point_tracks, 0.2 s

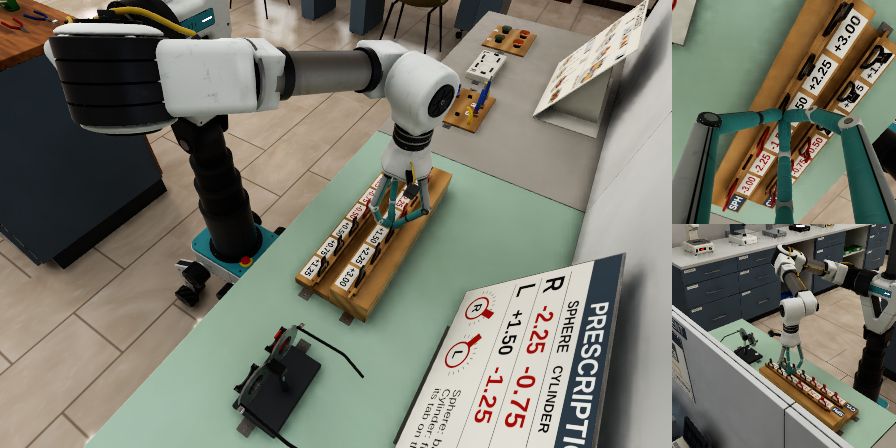R 112 -5 741, -3 63 78, -85 -43 32, 1, tips 0 -9 199, 5 3 199, -4 3 199. Base. Camera 1542, 3 -63 -78
0: (401.1, 177.2, 0.648)
1: (395.5, 223.0, 0.738)
2: (386.3, 218.5, 0.745)
3: (0.000, -0.009, 0.199)
4: (0.005, 0.003, 0.199)
5: (-0.004, 0.003, 0.199)
base: (0.000, 0.000, 0.000)

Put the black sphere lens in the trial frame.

0: (402.2, 171.1, 0.638)
1: (396.3, 218.3, 0.728)
2: (387.1, 213.9, 0.734)
3: (0.000, 0.001, 0.196)
4: (-0.006, -0.004, 0.194)
5: (0.008, -0.004, 0.193)
